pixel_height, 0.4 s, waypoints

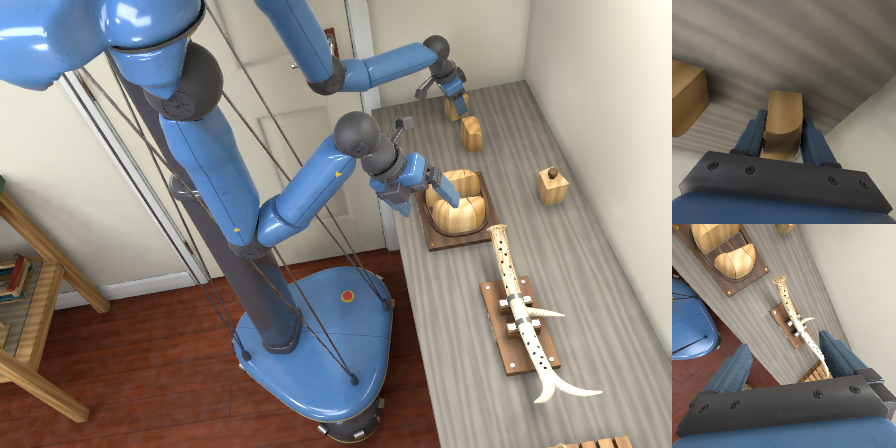R 39 797 672, 48 88 2, 84 -46 -29, 94. L 176 1093 1289, 28 95 11, -32 -2 95, 47. Base. Camera 1130, -13 77 62, 99 17 0

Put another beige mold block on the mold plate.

R428203333500500500500 L457098059500499500494 B500500500
